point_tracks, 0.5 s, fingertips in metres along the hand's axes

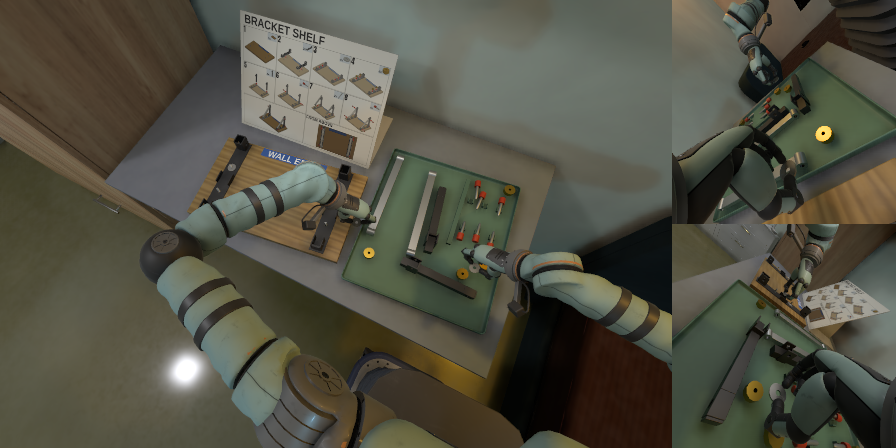R 321 98 778, 6 38 92, -66 -68 32, 9, tips 14 24 90, 15 53 92, 5 37 57. L 52 -4 832, 6 36 93, -99 -6 8, 9, tips 14 -24 90, 15 -54 91, 5 -37 54. Base. Camera 833, -5 -38 -92
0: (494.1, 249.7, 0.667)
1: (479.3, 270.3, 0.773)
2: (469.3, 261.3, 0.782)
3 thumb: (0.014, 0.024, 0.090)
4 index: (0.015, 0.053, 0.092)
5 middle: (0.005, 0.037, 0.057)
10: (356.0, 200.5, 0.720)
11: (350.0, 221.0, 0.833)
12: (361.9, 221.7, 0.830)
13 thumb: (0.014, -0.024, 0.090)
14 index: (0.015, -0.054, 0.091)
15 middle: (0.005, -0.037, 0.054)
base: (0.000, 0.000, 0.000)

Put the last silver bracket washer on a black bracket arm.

0: (492.3, 244.9, 0.666)
1: (478.0, 264.6, 0.774)
2: (467.4, 258.3, 0.780)
3 thumb: (0.014, 0.025, 0.090)
4 index: (0.015, 0.051, 0.091)
5 middle: (0.005, 0.037, 0.056)
10: (341.9, 200.5, 0.719)
11: (339.4, 221.6, 0.830)
12: (347.5, 222.1, 0.829)
13 thumb: (0.014, -0.025, 0.089)
14 index: (0.016, -0.050, 0.090)
